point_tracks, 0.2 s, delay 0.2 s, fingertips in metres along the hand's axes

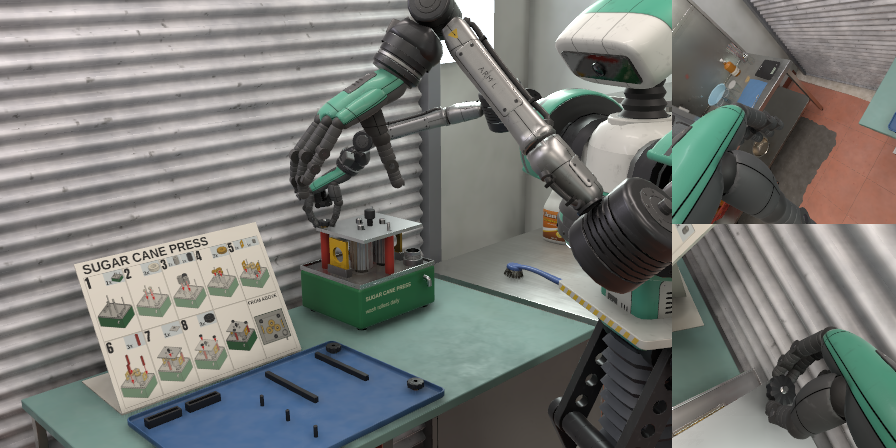R -26 -7 1964, 4 97 26, -96 -3 27, 24, tips 15 29 124, 24 67 126, 6 69 124, -9 40 64, -21 40 58. L 16 -50 985, 4 96 27, 98 -9 17, 96, tips 15 12 123, 21 -106 124, 4 -106 125, -13 -107 122, -28 -104 102. Base. Camera 739, -4 -96 -26
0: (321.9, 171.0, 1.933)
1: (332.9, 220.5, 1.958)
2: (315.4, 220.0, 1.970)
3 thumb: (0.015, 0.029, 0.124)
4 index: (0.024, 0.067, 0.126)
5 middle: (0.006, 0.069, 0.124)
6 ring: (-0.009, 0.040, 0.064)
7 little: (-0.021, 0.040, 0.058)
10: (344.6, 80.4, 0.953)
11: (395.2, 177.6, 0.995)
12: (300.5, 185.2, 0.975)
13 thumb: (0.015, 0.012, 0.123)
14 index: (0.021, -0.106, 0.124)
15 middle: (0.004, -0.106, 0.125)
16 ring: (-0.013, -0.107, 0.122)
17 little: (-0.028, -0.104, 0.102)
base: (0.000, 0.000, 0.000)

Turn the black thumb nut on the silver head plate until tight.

0: (321.9, 171.4, 1.935)
1: (329.0, 221.2, 1.959)
2: (319.3, 220.0, 1.973)
3 thumb: (0.018, 0.061, 0.111)
4 index: (0.022, 0.047, 0.120)
5 middle: (0.005, 0.055, 0.119)
6 ring: (-0.009, 0.040, 0.061)
7 little: (-0.021, 0.040, 0.054)
10: (344.2, 80.4, 0.954)
11: (394.9, 177.5, 0.995)
12: (300.2, 185.1, 0.976)
